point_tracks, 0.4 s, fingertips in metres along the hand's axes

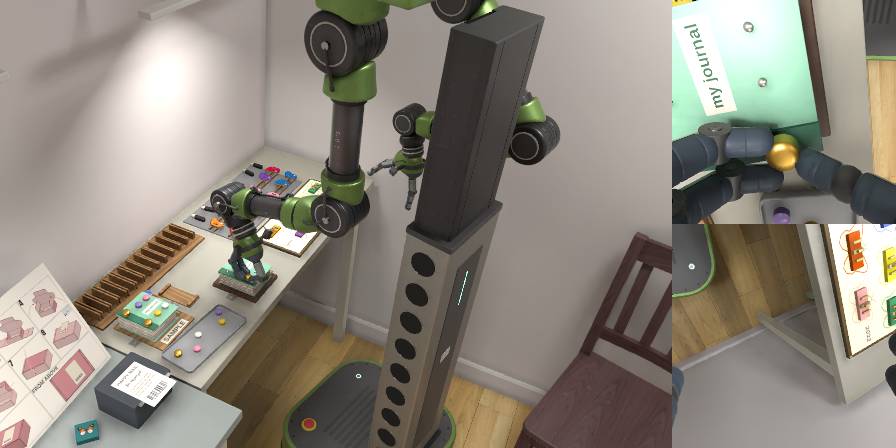R 162 -107 1843, -39 56 73, -68 -71 18, 126, tips 0 -75 146, 12 74 147, -12 74 147. L -235 148 1670, -9 79 60, 73 47 -50, 9, tips 0 15 129, 12 -14 130, -12 -7 130. Base. Camera 1179, 8 -80 -59
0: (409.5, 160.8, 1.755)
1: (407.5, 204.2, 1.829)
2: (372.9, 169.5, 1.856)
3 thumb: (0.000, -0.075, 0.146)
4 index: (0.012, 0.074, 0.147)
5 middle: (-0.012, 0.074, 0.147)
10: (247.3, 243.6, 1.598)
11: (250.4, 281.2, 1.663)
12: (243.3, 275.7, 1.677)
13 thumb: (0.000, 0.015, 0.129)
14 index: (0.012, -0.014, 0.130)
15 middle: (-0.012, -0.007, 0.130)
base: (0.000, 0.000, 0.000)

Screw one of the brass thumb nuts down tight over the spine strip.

0: (409.4, 160.8, 1.755)
1: (407.4, 204.2, 1.829)
2: (372.8, 169.5, 1.856)
10: (246.0, 242.9, 1.600)
11: (245.2, 280.5, 1.663)
12: (247.2, 275.6, 1.679)
13 thumb: (0.000, 0.011, 0.127)
14 index: (0.012, -0.009, 0.127)
15 middle: (-0.012, -0.004, 0.130)
